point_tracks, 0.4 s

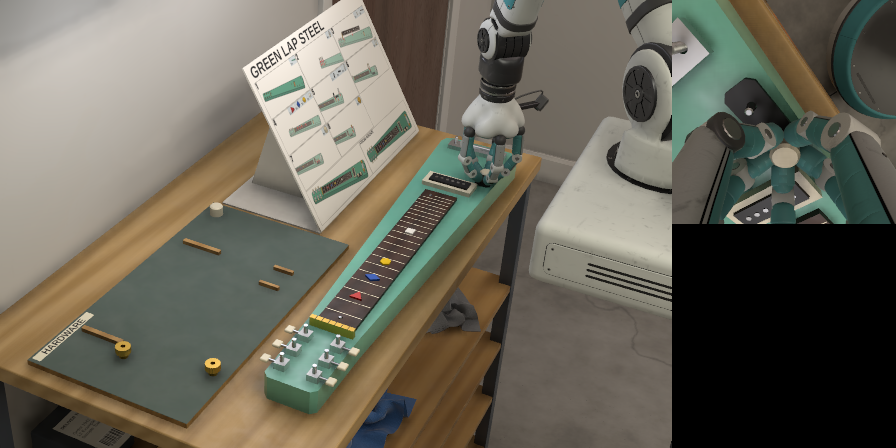R 261 -89 1861, -4 84 54, -45 47 -76, 15, tips 0 -15 146, 14 -6 145, 9 13 145, -10 12 145, -14 -4 145. Base. Camera 976, 4 -84 -54
0: (493.5, 110.2, 1.796)
1: (488.4, 167.6, 1.875)
2: (481.6, 176.2, 1.848)
3: (0.000, -0.015, 0.146)
4: (0.014, -0.006, 0.145)
5: (0.009, 0.013, 0.145)
6: (-0.010, 0.012, 0.145)
7: (-0.014, -0.004, 0.145)
base: (0.000, 0.000, 0.000)

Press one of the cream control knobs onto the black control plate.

0: (493.7, 108.9, 1.795)
1: (487.6, 167.7, 1.870)
2: (482.7, 174.0, 1.850)
3: (0.000, -0.015, 0.145)
4: (0.014, -0.006, 0.146)
5: (0.009, 0.012, 0.145)
6: (-0.010, 0.011, 0.145)
7: (-0.013, -0.004, 0.145)
